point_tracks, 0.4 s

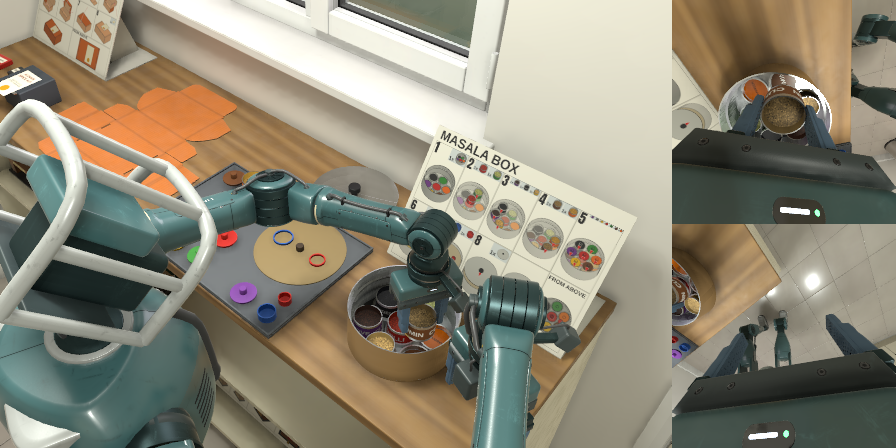R 184 239 831, 0 73 69, 43 62 -65, 110. L 148 168 1134, 0 73 68, -95 21 -22, 55. Base. Camera 1035, 0 -73 -69
0: (495.2, 355.2, 0.748)
1: (451.3, 371.2, 0.873)
2: (510.4, 453.7, 0.788)
10: (426.3, 272.5, 1.052)
11: (400.0, 324.4, 1.126)
12: (439.7, 313.9, 1.143)
base: (0.000, 0.000, 0.000)

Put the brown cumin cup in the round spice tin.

0: (495.3, 355.4, 0.748)
1: (451.4, 371.4, 0.873)
2: (510.5, 453.9, 0.788)
10: (424.9, 285.9, 1.077)
11: (400.8, 335.5, 1.151)
12: (436.6, 325.8, 1.166)
